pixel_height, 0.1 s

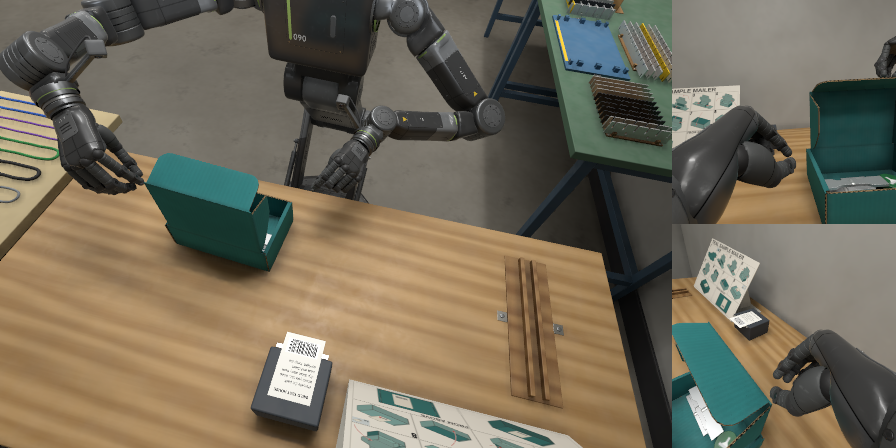R -335 498 437, 45 89 -3, 24 -15 -96, 11, tips 15 31 124, 21 55 126, 4 58 126, -12 56 122, -28 62 109. L -13 612 531, -70 58 -42, -1 58 81, 0, tips 16 -38 124, 16 -55 125, 6 -44 74, -9 -40 65, -21 -39 60. Base. Camera 762, 4 82 57, 100 -5 0

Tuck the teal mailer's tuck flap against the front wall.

R146181268497487516491t500505500i500495499m500494500r500494500l500494500 L315183148494498497500t500501501i500498501m500500501r499500501l501500500 B500500500
